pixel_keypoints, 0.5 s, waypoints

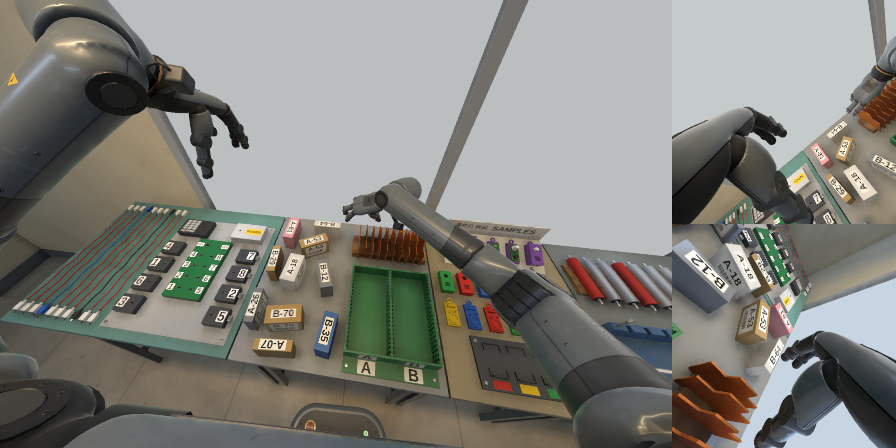R 95 -23 799, 8 31 95, -99 -10 11, 95, tips 17 -9 123, 29 102 125, 6 103 125, -13 40 67. L -214 -133 430, 0 69 73, -22 71 -67, 95, tips 17 9 123, 29 -102 125, 6 -103 125, -13 -41 66. Base. Camera 741, 0 -69 -73

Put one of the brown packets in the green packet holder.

R526481521536497523515495517t500521501i498477500m500477500r500500500 L386375648391466673422442571t500479501i498523500m500523500r500501501 B500500500
